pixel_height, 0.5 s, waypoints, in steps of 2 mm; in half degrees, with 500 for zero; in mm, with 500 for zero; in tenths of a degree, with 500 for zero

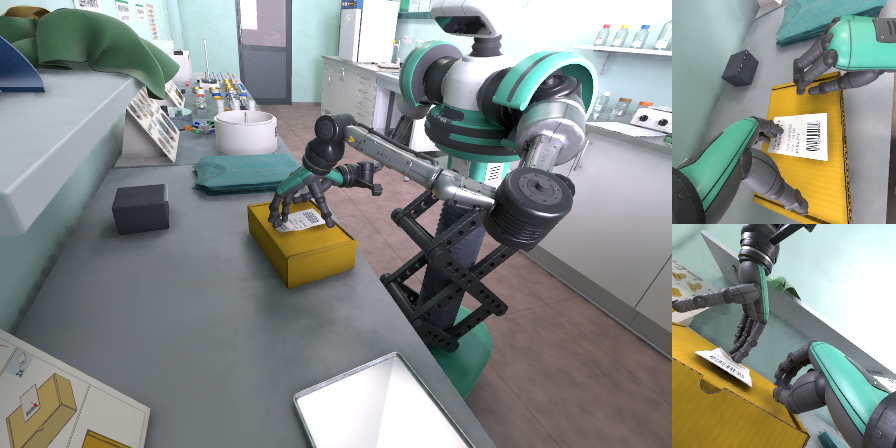R -78 364 757, -72 55 -42, -47 -83 -29, 10, tips 15 34 124, 24 59 126, 6 59 125, -10 40 66, -22 39 60. L -41 362 632, 18 98 -10, 89 -21 -40, 96, tips 15 12 123, 21 -106 124, 4 -109 125, -13 -107 122, -28 -104 102. Base. Camera 1244, 3 50 87, 100 -7 0

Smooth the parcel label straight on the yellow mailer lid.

R293199435500500500501t500500500i501500500m500500500r500500500l500500500 L305224435499500495500t500500500i500499500m500491499r500501500l500500500 B500500500
